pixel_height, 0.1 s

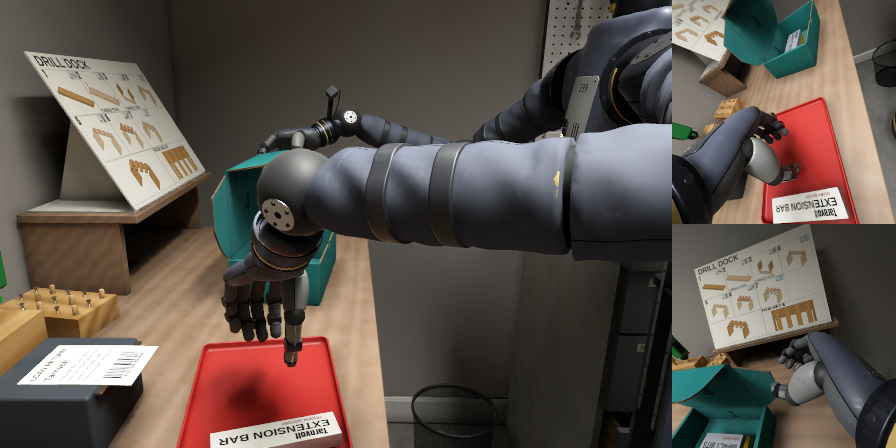R -142 163 1096, -36 56 -75, -93 -13 35, 31, tips 15 24 124, 21 70 125, 4 70 125, -12 70 121, -28 72 109. L -64 279 505, 0 100 0, 45 0 -89, 48, tips 15 -15 124, 21 -79 125, 4 -79 125, -12 -79 122, -28 -81 109. Base. Camera 339, 0 27 96, 100 0 0

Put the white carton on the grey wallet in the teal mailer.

R272162176500500500501t500500500i500500500m500500500r500500500l500500500 L284369048500513500495t500496500i500503500m500502500r500500500l500500500 B500500500
